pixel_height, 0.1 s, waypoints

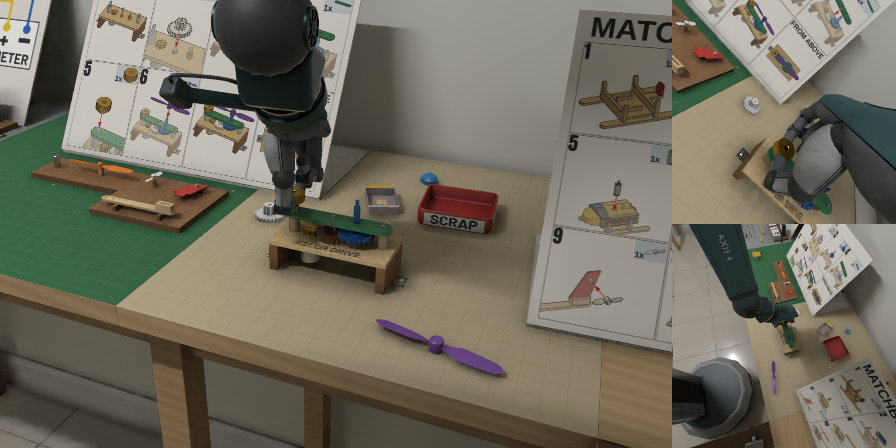R -35 301 618, 0 100 0, 27 0 96, 9, tips 18 30 106, 18 64 108, 6 44 65. Base. Camera 364, 1 46 89, 100 -2 0

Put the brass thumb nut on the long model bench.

R295199072500500500496t500502499i501496498m500500500 B500500500
